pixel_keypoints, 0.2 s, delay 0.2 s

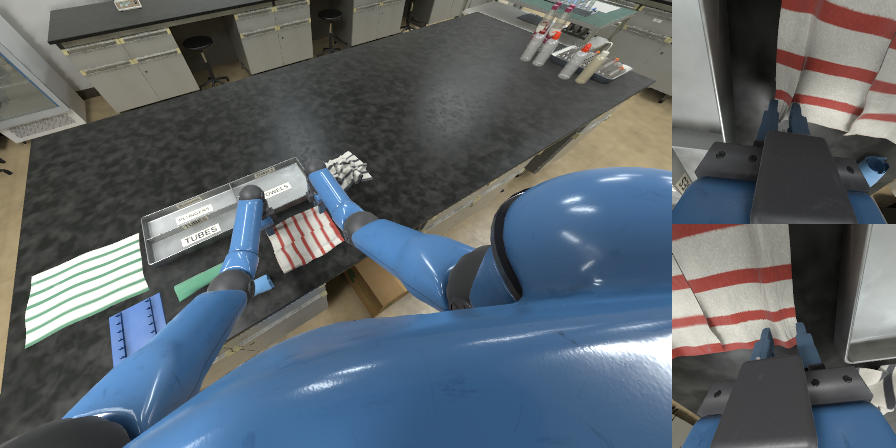R -72 -75 975, 0 51 86, -51 -74 44, 34. L -271 25 915, 0 51 86, 51 74 -44, 18. Base. Head -21 59. Camera 1590, 0 -52 -86

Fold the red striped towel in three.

R482448500486481503482471497 L426487500435514503432506497 B500500500
